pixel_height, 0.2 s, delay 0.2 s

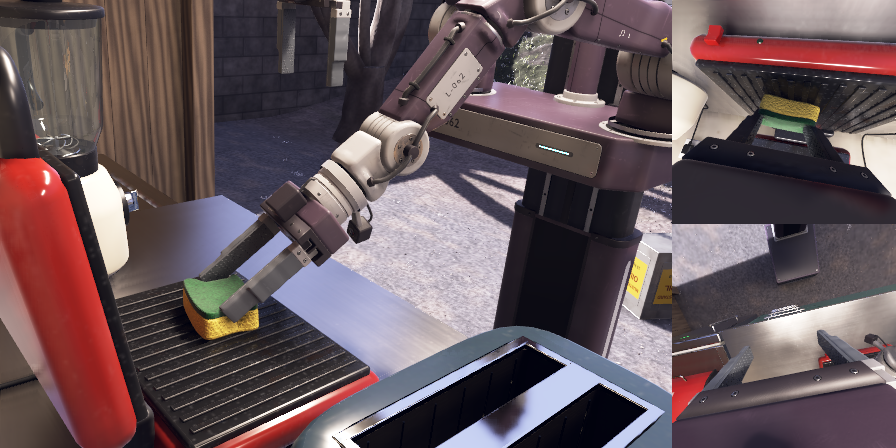R -31 142 964, 0 100 0, 64 0 -77, 110. L -104 340 617, -70 61 -36, 46 0 -89, 69. Camera 428, 3 38 93, 100 -7 0

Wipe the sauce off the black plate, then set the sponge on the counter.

R308070286500500500500 L249321085501488499499
